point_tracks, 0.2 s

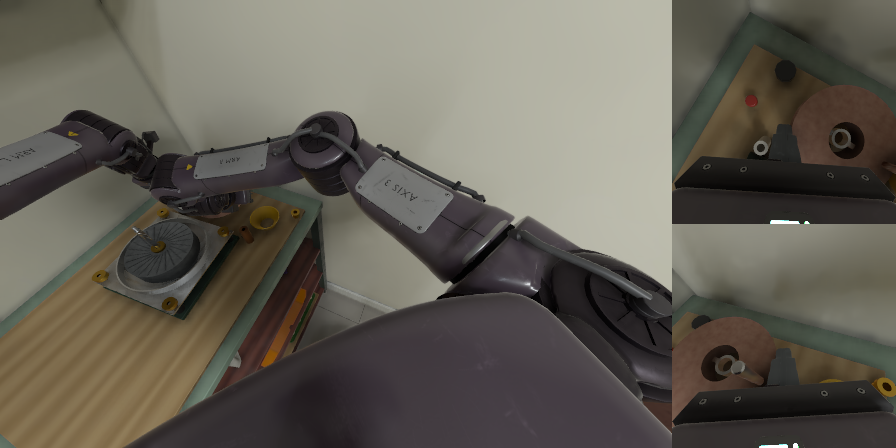R -279 -97 674, 0 -22 98, 100 -2 -1, 0. L -450 -98 671, -3 23 97, 100 -1 3, 0. Base. Head -25 54. Camera 1437, 0 -58 -82
0: (222.7, 194.6, 0.557)
1: (239.0, 190.9, 0.674)
2: (245.6, 190.8, 0.674)
10: (154.4, 172.3, 0.555)
11: (188.1, 190.3, 0.672)
12: (181.3, 190.3, 0.671)
base: (0.000, 0.000, 0.000)
head: (-0.441, 0.951)

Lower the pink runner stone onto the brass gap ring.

0: (213.3, 187.0, 0.527)
1: (229.8, 184.5, 0.643)
2: (236.9, 184.3, 0.644)
10: (150.6, 163.6, 0.527)
11: (188.0, 183.6, 0.644)
12: (181.1, 183.8, 0.644)
